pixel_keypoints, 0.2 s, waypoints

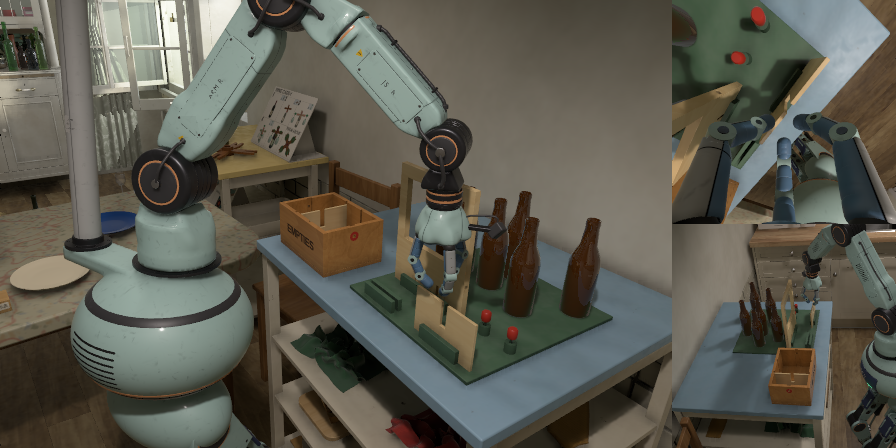R 187 104 918, 4 92 40, -81 27 -52, 25, tips 0 -21 146, 18 10 146, -18 10 146. Base. Camera 596, 1 -92 -39

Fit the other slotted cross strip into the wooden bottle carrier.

R621512476623600475605610477i500500500m500500500 B499500500
